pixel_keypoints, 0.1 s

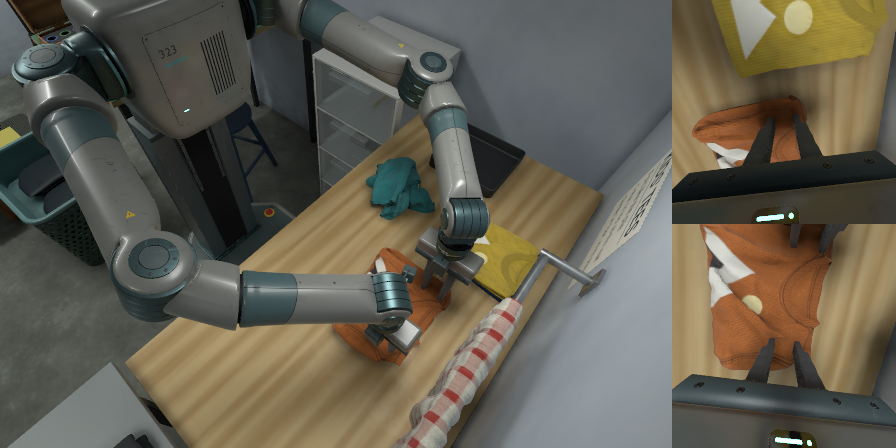R 107 254 798, 10 52 85, 74 53 -41, 34. L 232 154 863, -1 63 77, 74 52 -42, 34. Base. Camera 1608, 0 -57 -82

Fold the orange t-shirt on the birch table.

R548647501 L608555504 B500500500
